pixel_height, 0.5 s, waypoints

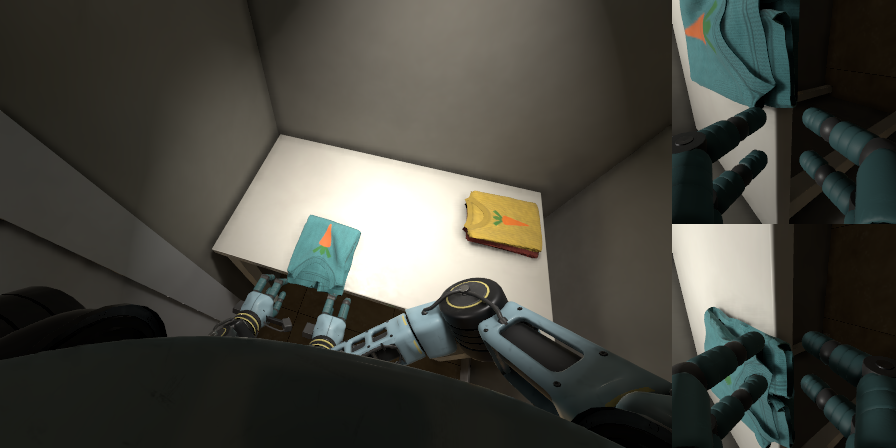R 7 686 150, 23 64 73, -19 77 -61, 26, tips 19 -21 131, 19 21 131, -19 21 131, -19 -21 131. L -157 686 201, 23 64 74, -19 77 -61, 25, tips 19 21 131, 19 -20 131, -19 -21 131, -19 21 131. Base. Camera 719, 0 87 50, 100 0 0

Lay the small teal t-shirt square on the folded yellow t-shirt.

R338305025503500499517t500491500i500509500m500509500r500491500 L278286025503500499516t500509500i500491500m500491500r500509500 B500500500
